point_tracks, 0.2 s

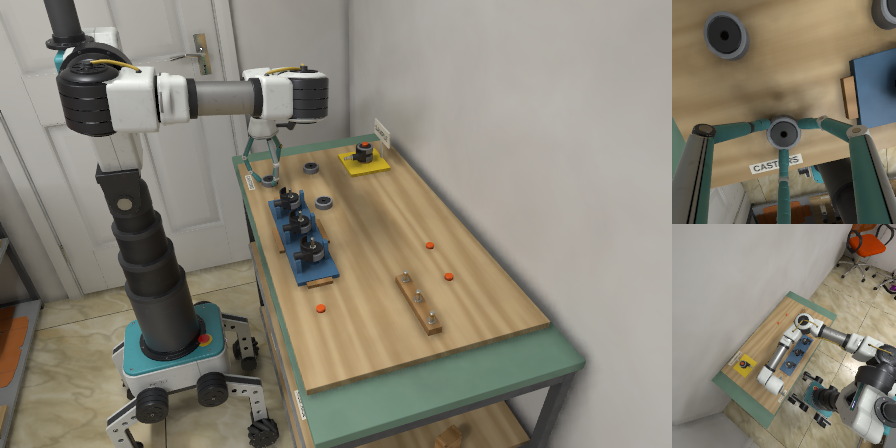R -201 -137 1472, 3 81 59, -47 53 -71, 44, tips 0 -29 199, 24 14 199, -25 14 199. Base. Camera 782, -3 -81 -59
0: (263.9, 141.2, 1.401)
1: (274.3, 172.5, 1.494)
2: (262.3, 182.3, 1.449)
3: (0.000, -0.029, 0.199)
4: (0.024, 0.014, 0.199)
5: (-0.025, 0.014, 0.199)
base: (0.000, 0.000, 0.000)

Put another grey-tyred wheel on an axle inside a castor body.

0: (263.8, 141.2, 1.401)
1: (272.9, 173.7, 1.489)
2: (263.8, 181.1, 1.454)
3: (0.000, -0.014, 0.195)
4: (0.005, 0.002, 0.193)
5: (-0.005, 0.003, 0.193)
